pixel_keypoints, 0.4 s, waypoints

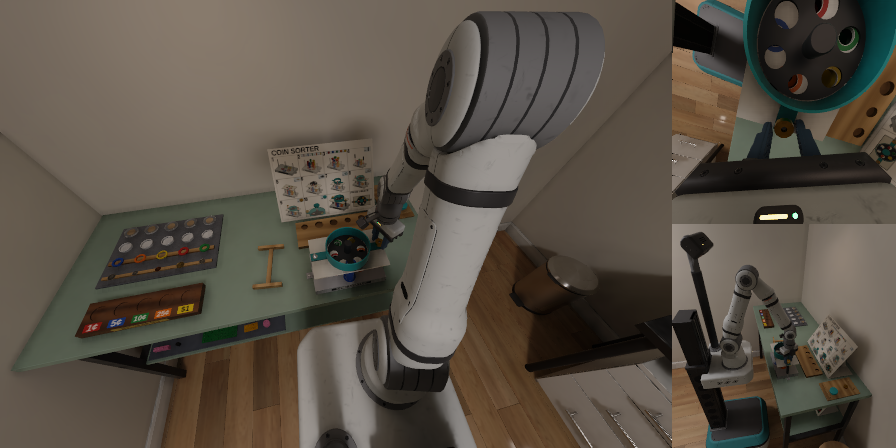R 143 56 734, -1 64 77, -58 -63 52, 33. Base. Camera 748, 0 -64 -77

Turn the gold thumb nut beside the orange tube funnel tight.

R549488501550524518534523483 B500500500
